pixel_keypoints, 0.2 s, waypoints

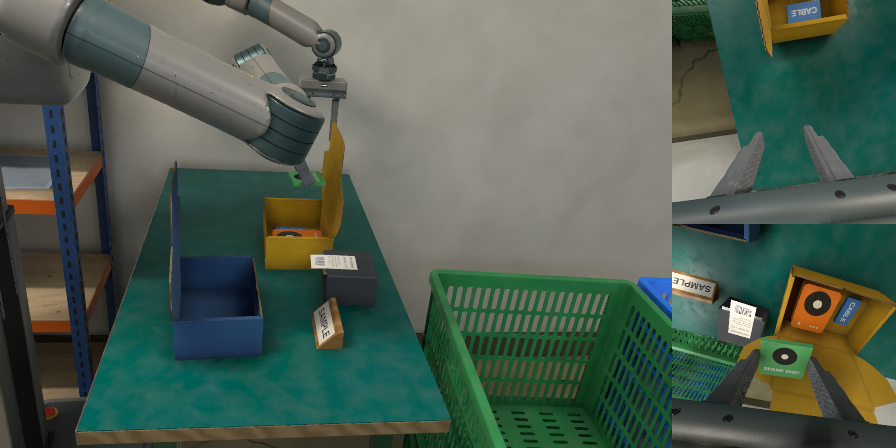R -72 -113 1289, 36 79 50, -25 -43 87, 71. L -49 -253 1671, -9 90 43, -99 -3 -15, 60. Base. Camera 695, 9 -90 -43

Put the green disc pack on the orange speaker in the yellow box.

R440383554464460552460438546 L485306500468367500496369500
